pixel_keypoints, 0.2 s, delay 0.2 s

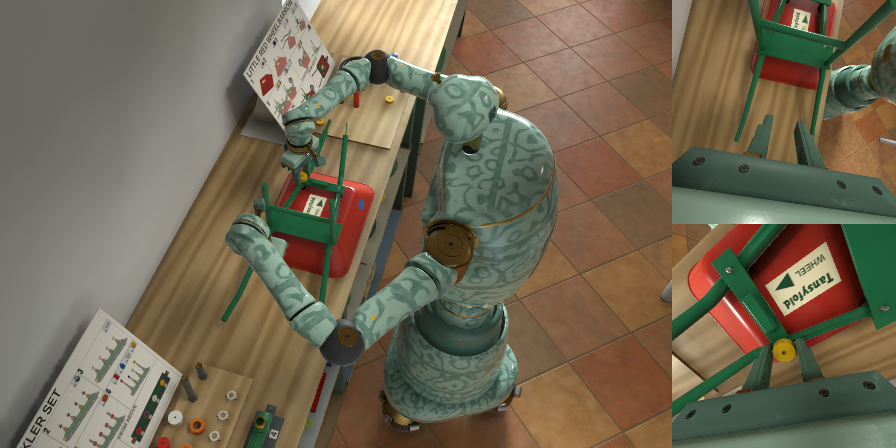R -96 -135 1882, 0 59 81, -59 65 -48, 33. L -154 69 1571, 13 22 97, 95 25 -18, 30. Base. Camera 2391, 0 -59 -80

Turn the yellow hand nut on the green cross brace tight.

R463384500466424496465431504 L422528500 B500500500
